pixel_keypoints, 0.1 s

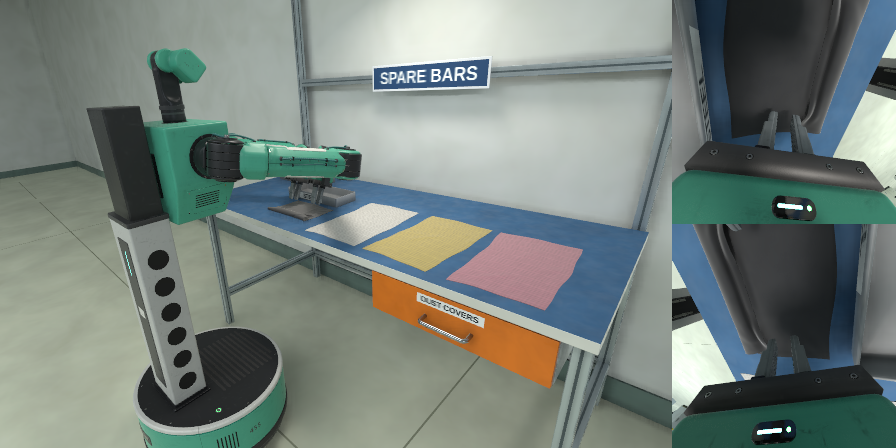R -89 -100 1623, -22 97 8, 67 9 73, 20. L -197 -127 1715, -22 97 8, -67 -9 -74, 20. Base. Camera 1332, -5 -93 -36

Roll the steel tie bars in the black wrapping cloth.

R485424499478464506484464505 L463419501457457507463458506 B500500500
